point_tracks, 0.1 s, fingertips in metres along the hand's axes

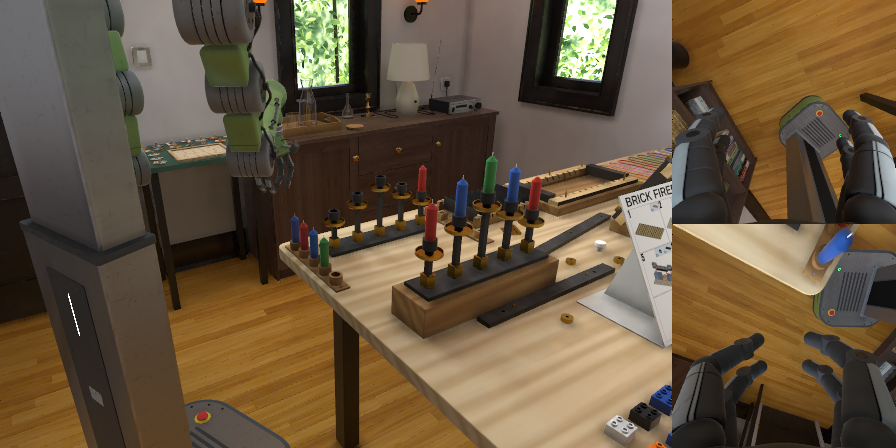R -175 -111 1407, 2 92 40, -54 34 -77, 43, tips 18 -29 146, 18 30 146, -18 29 146, -18 -29 146. L -696 -41 1392, 2 92 39, 99 -8 13, 126, tips 18 74 147, 18 -74 147, -18 -74 147, -18 74 147. Base. Camera 599, -2 -92 -40
0: (272.0, 144.4, 1.359)
1: (281.6, 181.8, 1.431)
2: (267.7, 187.9, 1.382)
3 thumb: (0.018, -0.029, 0.146)
4 index: (0.018, 0.030, 0.146)
5 middle: (-0.018, 0.029, 0.146)
6 ring: (-0.018, -0.029, 0.146)
10: (84.0, 168.6, 1.344)
11: (119.9, 206.9, 1.401)
12: (66.4, 210.5, 1.382)
13 thumb: (0.018, 0.074, 0.147)
14 index: (0.018, -0.074, 0.147)
15 middle: (-0.018, -0.074, 0.147)
16 ring: (-0.018, 0.074, 0.147)
base: (0.000, 0.000, 0.000)

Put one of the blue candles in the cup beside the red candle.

0: (272.0, 148.6, 1.362)
1: (281.6, 185.6, 1.435)
2: (267.8, 192.0, 1.386)
3 thumb: (0.018, -0.030, 0.146)
4 index: (0.018, 0.031, 0.146)
10: (84.1, 168.6, 1.344)
11: (119.9, 206.9, 1.401)
12: (66.4, 210.5, 1.381)
